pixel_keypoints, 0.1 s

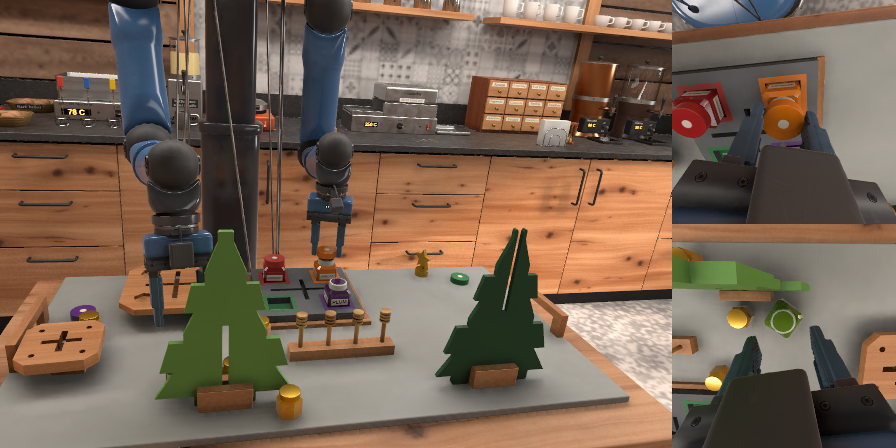R -233 136 770, 2 99 12, -91 7 -41, 56. L -20 56 1128, -8 94 34, 99 9 -4, 43. Base. Camera 541, 8 -94 -34

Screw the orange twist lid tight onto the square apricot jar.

R342515500372627500320637501 L494461500502538500478535500 B500500500
